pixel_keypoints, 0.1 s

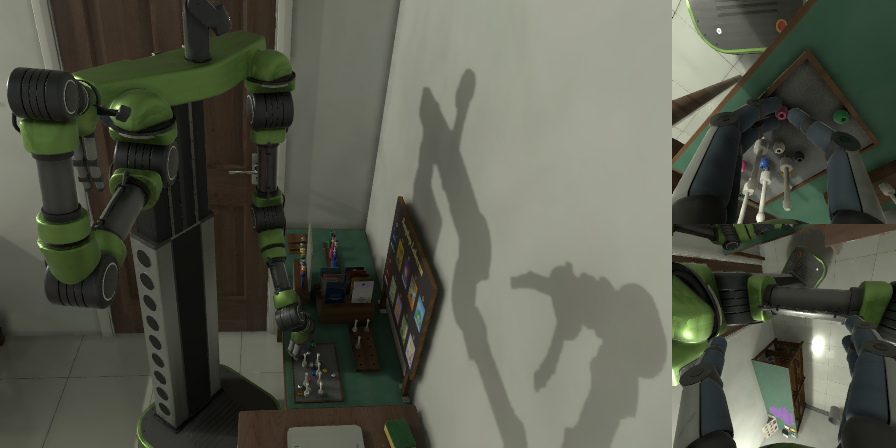R -439 -136 1008, -7 50 86, 4 87 -50, 126, tips 0 -75 146, 12 74 147, -12 74 147. L -121 446 1859, -12 80 58, 68 -37 64, 7, tips 0 13 145, 12 -11 147, -12 -12 146. Base. Camera 2165, 9 -82 -56

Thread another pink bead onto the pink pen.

R244324500 L467655501466689499462693502t500495500i500506500m500504500 B500500500
